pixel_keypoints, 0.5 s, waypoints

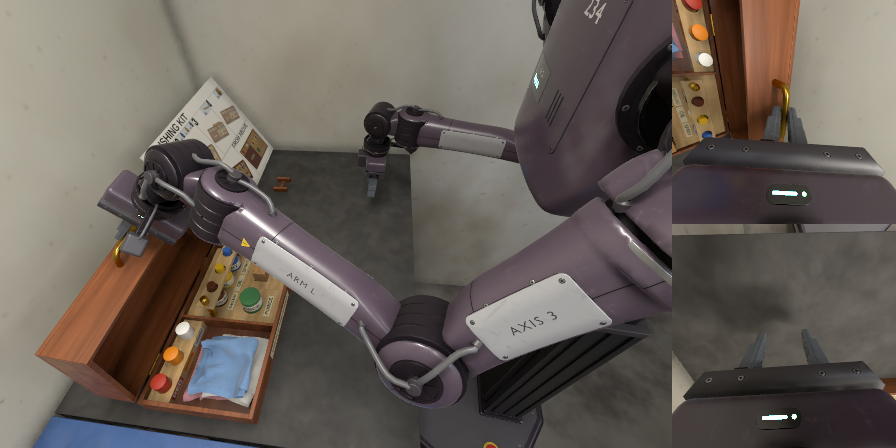R 100 -109 930, -3 66 75, -6 75 -66, 50. L -338 18 532, -69 42 59, -71 -53 -46, 10. Base. Camera 1508, -5 -67 -74

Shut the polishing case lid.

R539390500533430500534454500 L336468494299511497314522493 B500500500
